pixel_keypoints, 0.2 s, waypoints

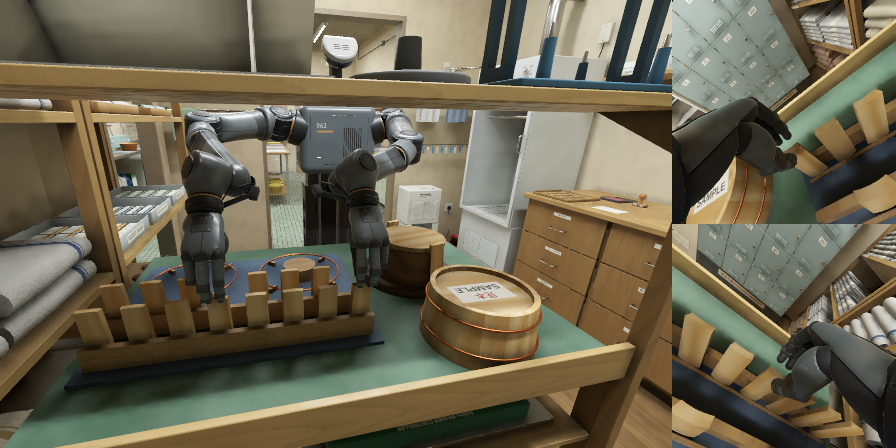R -213 116 542, -1 96 29, 21 28 -94, 25, tips 17 26 123, 25 68 124, 6 67 125, -13 40 66. L 50 101 598, -1 96 28, -21 -28 94, 23, tips 17 -28 124, 25 -66 125, 6 -67 125, -13 -40 67. Base. Camera 1227, 1 -95 -32

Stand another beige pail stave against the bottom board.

R373509509382597501379612514t500503500i500496500m500495500r500500500 L526495505522576498527587513t500494500i500505500m500505500r500499500 B500500500
